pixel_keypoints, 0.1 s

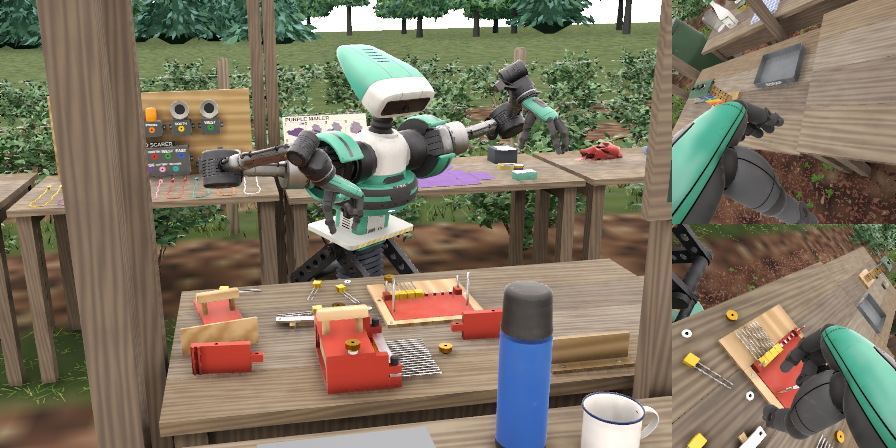R 18 5 1630, 2 96 28, 88 -15 46, 25, tips 15 19 124, 15 75 125, 6 44 75, -10 40 66, -21 39 60. L 561 -210 1933, 3 96 28, -71 -18 69, 96, tips 15 12 123, 21 -106 124, 4 -106 125, -13 -107 122, -28 -104 102. Base. Camera 1505, -3 -96 -28

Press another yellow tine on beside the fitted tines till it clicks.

R505430501495508502516504500t500500500i500500500m500500500r500500500l500500500 L704319500 B500500500
